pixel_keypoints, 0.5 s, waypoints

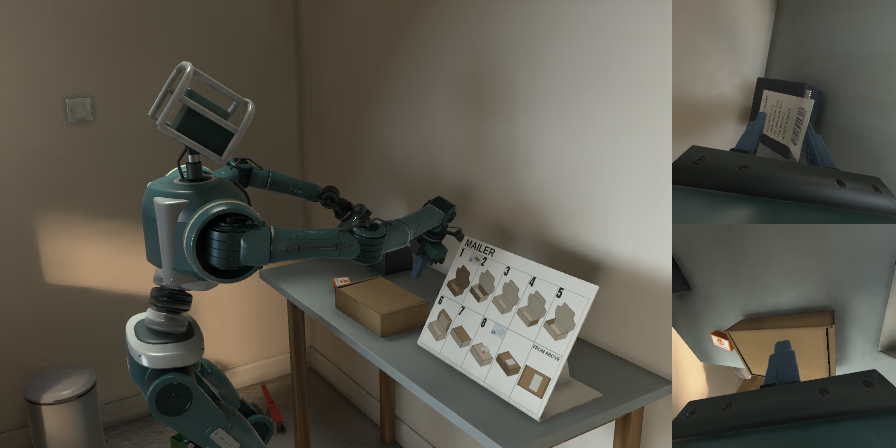R 219 134 1899, -25 81 54, 46 58 -67, 0. L 126 53 2275, 70 67 26, -65 74 -15, 49. Base. Camera 811, -3 -96 -29

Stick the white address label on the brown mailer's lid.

R593519500576567501582576499 L510488499533528501537521498 B500500500
